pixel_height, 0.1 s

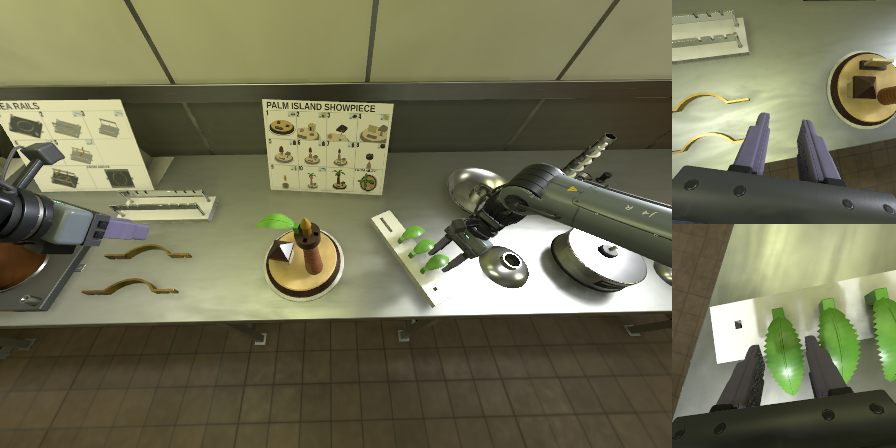R 293 574 270, -43 88 -21, -45 0 89, 45. L -383 351 228, 14 89 43, 95 0 -30, 32. Base. Camera 635, 0 83 56, 100 0 0

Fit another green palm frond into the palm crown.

R438259058500500500500 L130228284 B500500500
